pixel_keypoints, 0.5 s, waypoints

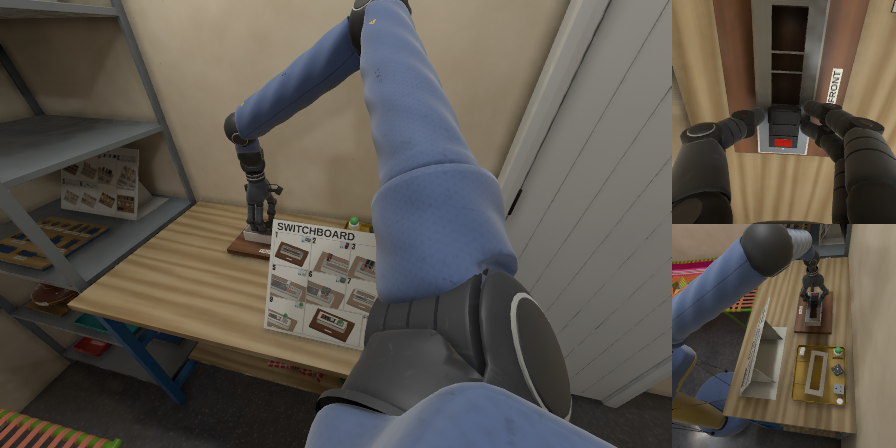R -258 -5 950, 2 80 60, -26 59 -77, 48, tips 0 -37 176, 15 35 178, -15 34 177. Head -58 36. Camera 647, 0 -81 -59

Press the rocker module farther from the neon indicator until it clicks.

R422450477433484484423503474t500500500i500500500m500500500 E501500
